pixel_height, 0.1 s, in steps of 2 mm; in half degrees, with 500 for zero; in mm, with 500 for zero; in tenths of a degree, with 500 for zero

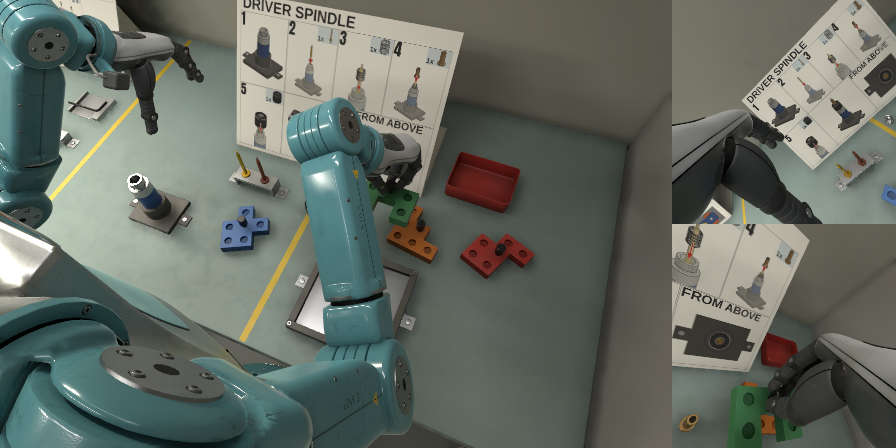R 43 563 399, 0 100 0, 87 0 49, 6, tips 15 35 124, 24 55 126, 7 58 125. L -285 451 496, 0 100 0, -41 0 -91, 96, tips 15 12 123, 21 -106 124, 4 -106 125. Base. Camera 1565, -7 86 50, 100 8 0

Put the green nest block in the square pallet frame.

R374199497500499500494t503516494i498491497m499493497 L173099557
